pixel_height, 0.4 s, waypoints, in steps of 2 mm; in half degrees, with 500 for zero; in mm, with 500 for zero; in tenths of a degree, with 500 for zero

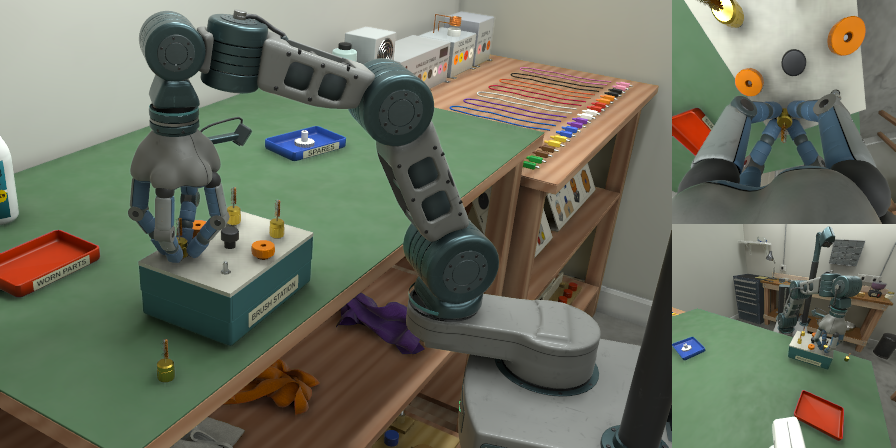R -181 490 929, 0 100 1, -13 1 -99, 17, tips 0 -17 158, 20 0 157, 0 18 158, -18 0 158. Base. Camera 1653, 2 44 90, 100 -5 0

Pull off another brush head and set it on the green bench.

R179242582500500500483t500512493i484500492m500482491r518500491 B500500500
